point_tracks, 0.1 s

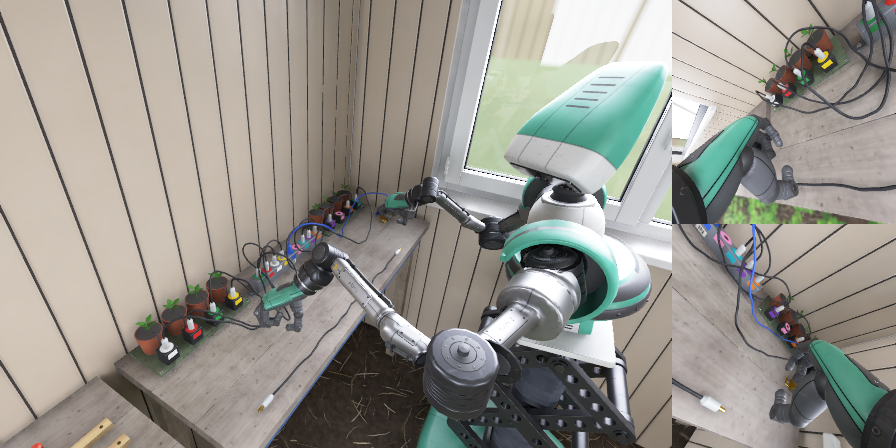R 204 -12 1286, 6 63 77, -84 -38 38, 18, tips 17 24 107, 17 70 108, 6 43 74, -10 40 66, -21 39 59. L -131 243 815, -9 97 24, 99 12 -10, 18, tips 17 -24 107, 17 -70 108, 6 -44 74, -10 -40 66, -22 -39 60. Base. Camera 734, 3 -86 -50
0: (394.2, 196.7, 1.193)
1: (396.7, 221.7, 1.279)
2: (387.3, 217.7, 1.293)
3: (0.017, 0.024, 0.107)
4: (0.017, 0.070, 0.108)
5: (0.006, 0.043, 0.074)
6: (-0.010, 0.040, 0.066)
7: (-0.021, 0.039, 0.059)
10: (280.4, 280.8, 0.787)
11: (285.6, 331.1, 0.813)
12: (269.1, 328.6, 0.817)
13: (0.017, -0.024, 0.107)
14: (0.017, -0.070, 0.108)
15: (0.006, -0.044, 0.074)
16: (-0.010, -0.040, 0.066)
17: (-0.022, -0.039, 0.060)
base: (0.000, 0.000, 0.000)

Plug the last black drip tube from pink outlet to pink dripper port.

0: (393.8, 208.2, 1.175)
1: (398.8, 229.4, 1.268)
2: (388.6, 226.5, 1.281)
4: (0.016, 0.070, 0.108)
5: (0.007, 0.043, 0.074)
6: (-0.010, 0.040, 0.065)
10: (277.1, 298.9, 0.778)
11: (280.8, 353.5, 0.786)
12: (264.1, 350.2, 0.793)
13: (0.016, -0.024, 0.107)
14: (0.016, -0.070, 0.108)
16: (-0.010, -0.040, 0.065)
17: (-0.021, -0.039, 0.060)
